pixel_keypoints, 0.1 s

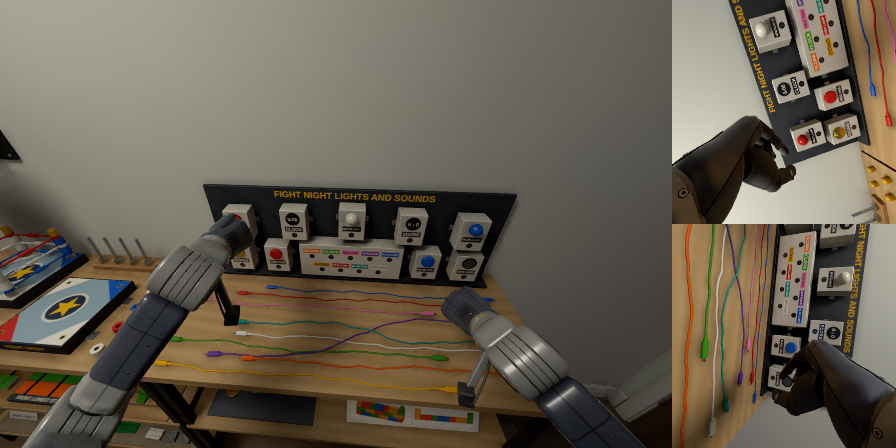R 301 212 541, 61 34 72, -57 -44 69, 7, tips 15 31 125, 15 62 126, 6 43 74, -10 40 66, -21 39 60. L -259 40 540, -69 3 73, -64 45 -62, 7, tips 15 -31 124, 15 -62 125, 7 -43 75, -10 -40 66, -21 -39 60. Base. Camera 627, 0 -84 -54

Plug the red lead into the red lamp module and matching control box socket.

R617632500637646495624629504t500500500i500500499m500500500r500500500l500500500 L407553532381557529395545536t500500500i500499500m500500500r500500500l500500500 B500500500
